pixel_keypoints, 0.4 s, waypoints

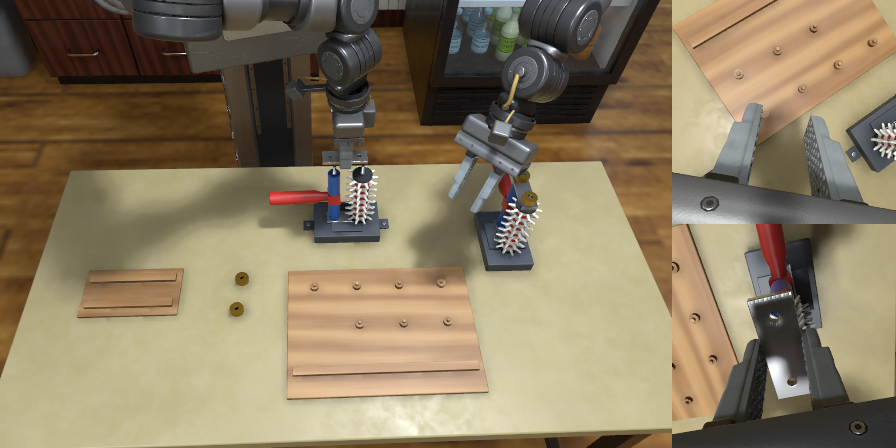R 16 -122 976, -2 60 80, -6 -80 60, 27. L 208 -42 881, -36 81 46, -73 -55 40, 32. Base. Camera 1672, 2 -60 -80

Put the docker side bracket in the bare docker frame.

R514327514513410521512397505 L665361499614447499641473499 B500500500
